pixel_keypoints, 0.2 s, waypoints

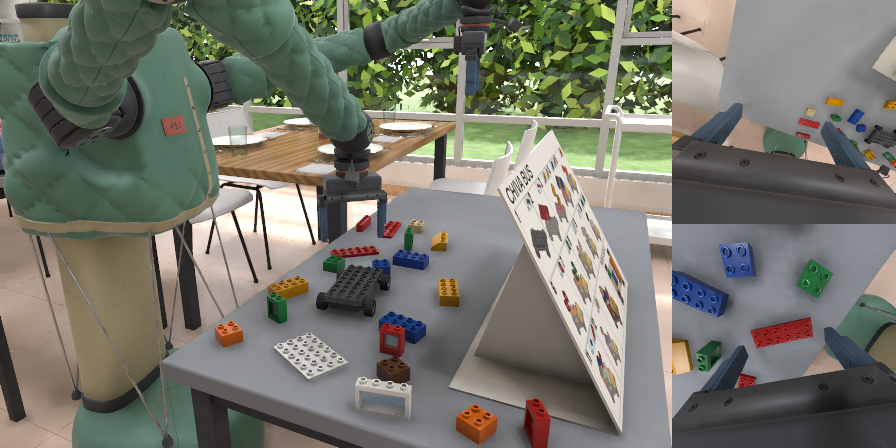R 34 18 1082, 2 95 32, -98 9 -18, 107. L 312 -313 1214, 2 95 32, -30 31 -90, 110. Base. Camera 1154, -2 -95 -32

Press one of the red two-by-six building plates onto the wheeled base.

R517445506 L637213500632299500636292500 B500500500
